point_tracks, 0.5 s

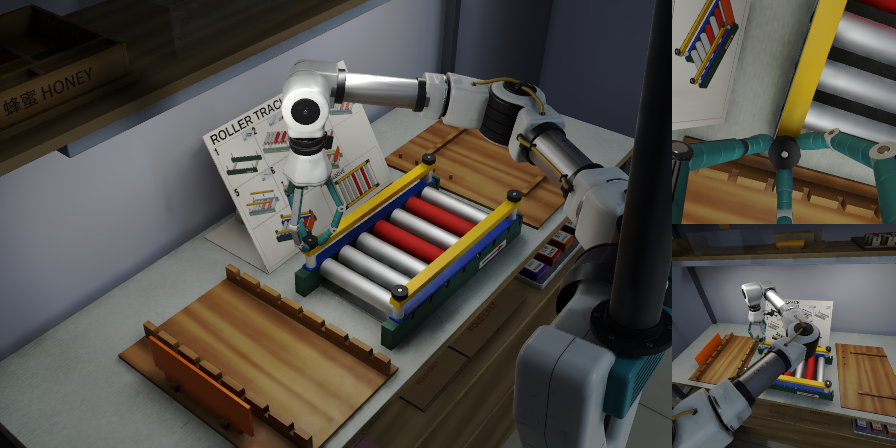R -49 31 1404, 0 80 61, 59 49 -64, 24, tips 0 -18 199, 16 9 199, -16 9 199. Base. Camera 1815, -1 -79 -61
0: (307.1, 186.4, 1.331)
1: (301.9, 233.7, 1.418)
2: (315.4, 245.6, 1.389)
3: (0.000, -0.018, 0.199)
4: (0.016, 0.009, 0.199)
5: (-0.016, 0.009, 0.199)
base: (0.000, 0.000, 0.000)

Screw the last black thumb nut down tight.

0: (307.1, 186.4, 1.330)
1: (313.7, 235.4, 1.413)
2: (304.2, 243.5, 1.394)
3: (0.000, -0.009, 0.196)
4: (0.004, 0.002, 0.195)
5: (-0.003, 0.001, 0.195)
